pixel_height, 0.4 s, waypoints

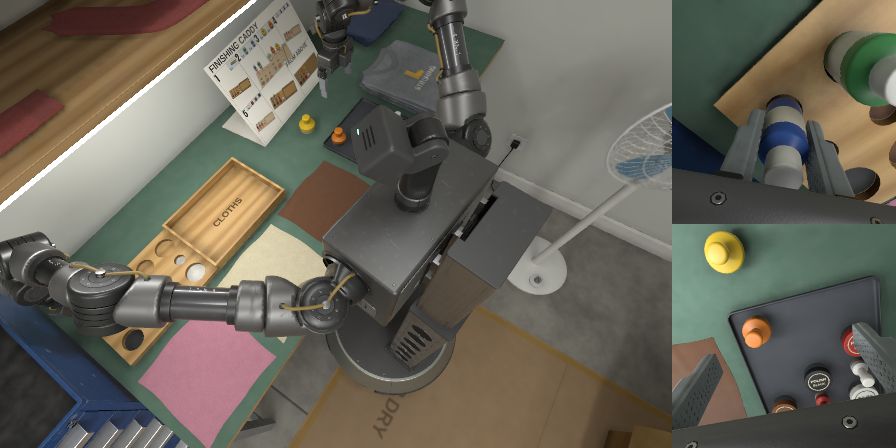R -28 762 874, 0 100 0, 58 0 81, 110. L -671 897 228, 0 100 0, 100 0 -1, 33. Base. Camera 958, -4 89 45, 100 4 0

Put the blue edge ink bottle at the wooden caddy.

R336080197501501500500 L094307052500501499494 B500500500
